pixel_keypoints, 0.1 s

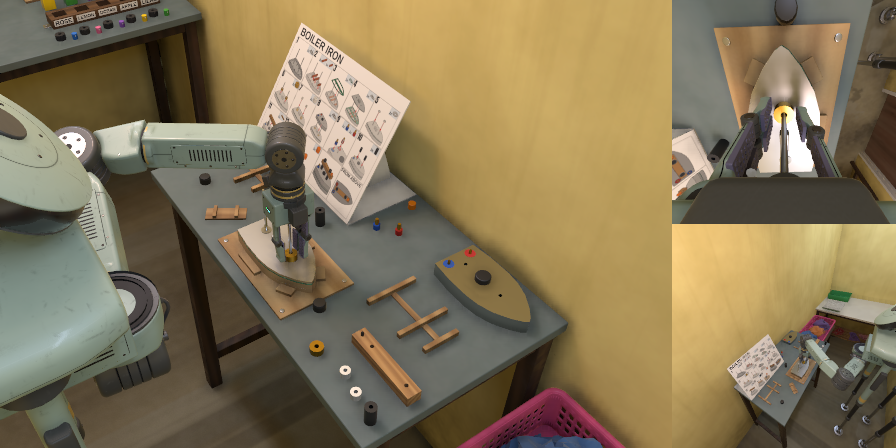R -90 49 1383, -1 74 67, -85 34 -40, 31. Base. Camera 1023, 0 -75 -67

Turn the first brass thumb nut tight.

R452469501465530501443544501 B500500500
